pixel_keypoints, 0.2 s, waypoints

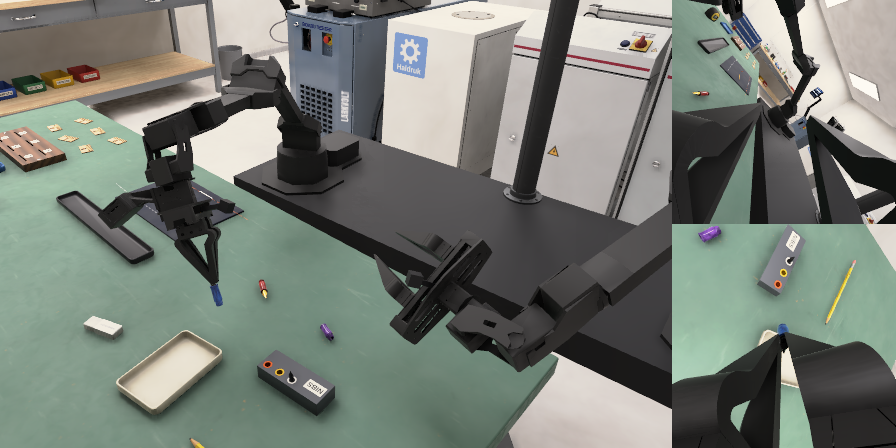R -175 72 728, 27 96 10, 7 8 -99, 5. L 76 34 696, -57 -48 66, 64 -77 0, 40. Camera 587, 0 -85 -53

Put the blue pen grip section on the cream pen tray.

R341465499359590490361593498 L621614500569512500542560500
